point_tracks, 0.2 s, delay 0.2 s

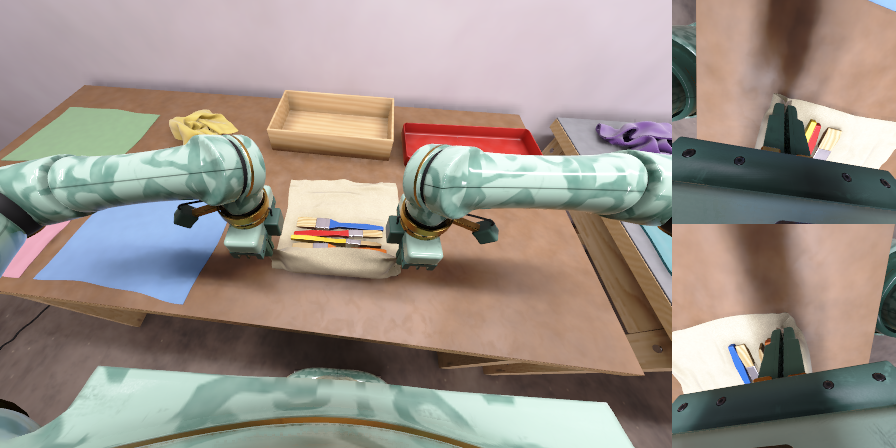R 125 62 454, 0 54 84, -6 84 -54, 2. L -132 46 463, -1 53 85, 4 -84 53, 3. Base. Camera 480, 0 -54 -84
0: (420.6, 221.1, 0.353)
1: (401.2, 250.4, 0.460)
2: (402.3, 261.3, 0.448)
10: (247.3, 211.1, 0.362)
11: (267.1, 241.9, 0.469)
12: (264.8, 252.6, 0.457)
base: (0.000, 0.000, 0.000)

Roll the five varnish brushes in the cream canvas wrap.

0: (418.2, 250.1, 0.356)
1: (399.6, 272.6, 0.463)
2: (400.6, 284.4, 0.451)
10: (246.9, 239.8, 0.365)
11: (266.6, 264.0, 0.473)
12: (264.2, 275.4, 0.460)
